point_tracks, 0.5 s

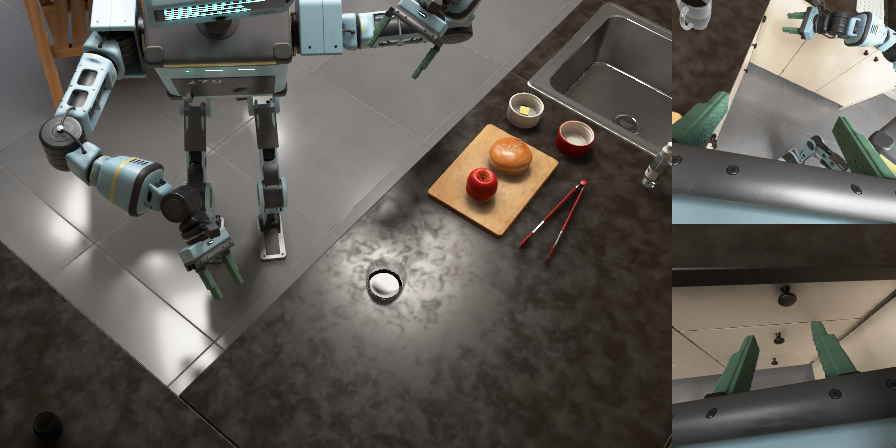R -239 139 1678, 46 87 16, -59 43 -69, 56. L 127 -363 1661, -57 80 19, -80 -60 10, 110. Camera 1616, 5 -58 -81
0: (200.1, 238.5, 1.659)
1: (238.1, 277.7, 1.704)
2: (214.6, 294.5, 1.652)
10: (426.0, 10.0, 1.638)
11: (369.4, 39.7, 1.668)
12: (417.2, 73.9, 1.655)

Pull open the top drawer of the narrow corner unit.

0: (202.4, 242.4, 1.661)
1: (240.1, 281.8, 1.704)
2: (216.4, 298.4, 1.652)
10: (426.1, 10.0, 1.639)
11: (369.4, 39.6, 1.668)
12: (417.2, 73.8, 1.655)
